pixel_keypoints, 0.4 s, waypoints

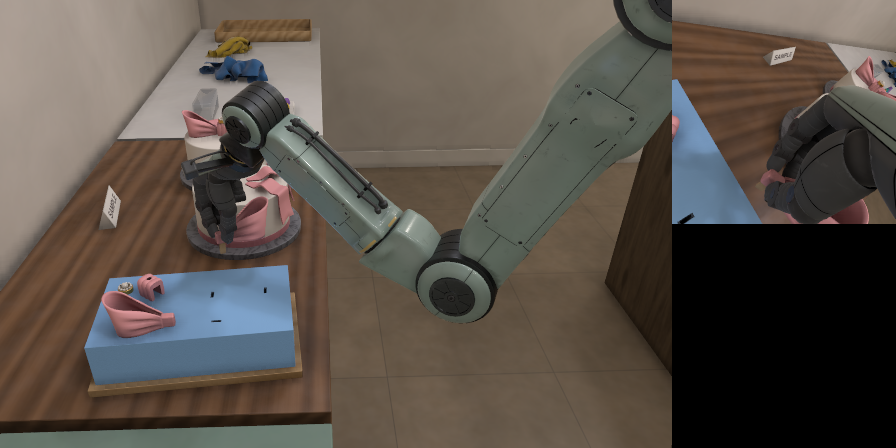R -188 8 956, 1 86 51, -57 -41 71, 9, tips 20 41 148, 30 68 150, 8 69 150, -13 51 67. Base. Camera 1523, -1 -86 -51

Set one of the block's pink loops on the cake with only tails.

R386354614396446614389443601t501510497i499495498m500494498r500499500 B500500500
